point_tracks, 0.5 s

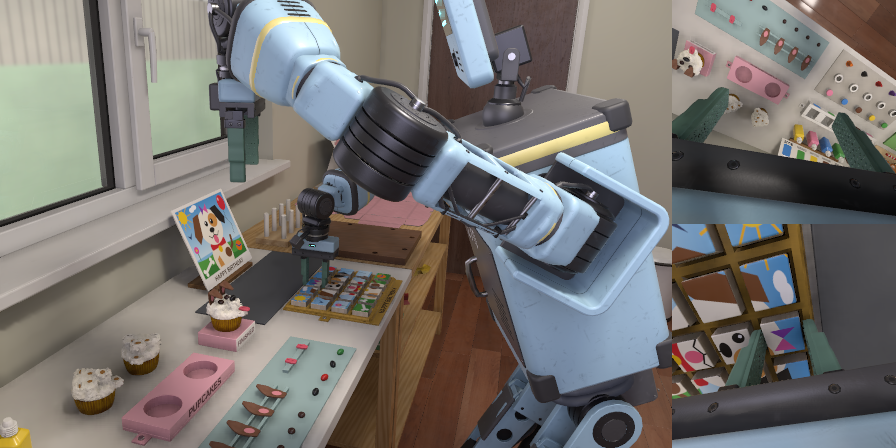R -54 148 1478, -2 95 30, -95 -11 28, 40. L -131 -86 828, -2 95 30, -1 30 -95, 110. Base. Camera 605, 2 -95 -30
0: (314.6, 236.3, 1.442)
1: (325.2, 282.0, 1.470)
2: (303.2, 278.8, 1.487)
10: (242.1, 77.7, 0.792)
11: (236.2, 173.1, 0.766)
12: (251.0, 154.9, 0.890)
base: (0.000, 0.000, 0.000)

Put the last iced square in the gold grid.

0: (312.9, 220.6, 1.420)
1: (331.6, 268.0, 1.445)
2: (293.7, 263.5, 1.468)
10: (242.0, 77.8, 0.792)
11: (236.2, 173.2, 0.766)
12: (251.0, 155.0, 0.890)
